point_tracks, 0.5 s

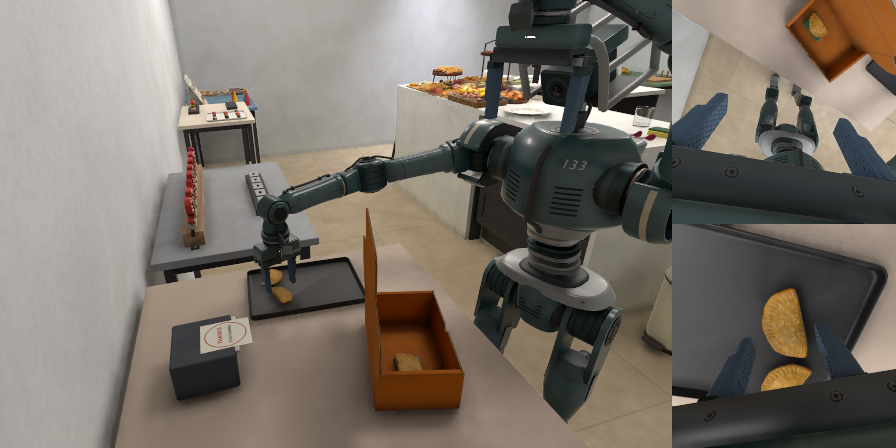R -145 153 1092, 3 90 43, -79 29 -55, 62. L 277 -156 607, 3 90 44, -58 -34 74, 110. Base. Camera 657, -3 -90 -44
0: (275.3, 241.1, 1.040)
1: (292.6, 276.1, 1.115)
2: (265.6, 287.4, 1.070)
10: (541.7, 24.1, 0.555)
11: (488.2, 109.3, 0.656)
12: (570.7, 123.0, 0.559)
base: (0.000, 0.000, 0.000)

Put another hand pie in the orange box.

0: (276.6, 251.5, 1.053)
1: (293.6, 285.4, 1.127)
2: (267.0, 297.0, 1.083)
10: (541.7, 24.2, 0.555)
11: (488.2, 109.4, 0.655)
12: (570.7, 123.1, 0.559)
